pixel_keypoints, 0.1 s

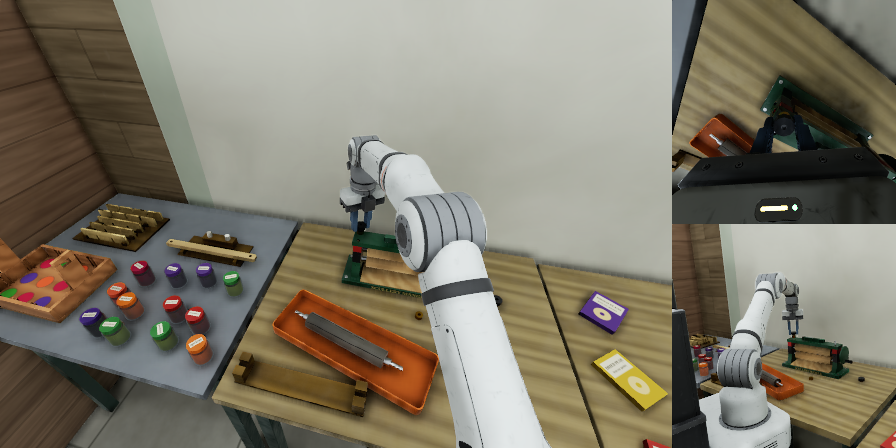R 69 2 866, 0 78 63, 92 -24 30, 28. Camera 728, 0 -77 -63

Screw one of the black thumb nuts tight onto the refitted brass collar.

R526446500514504498533496502
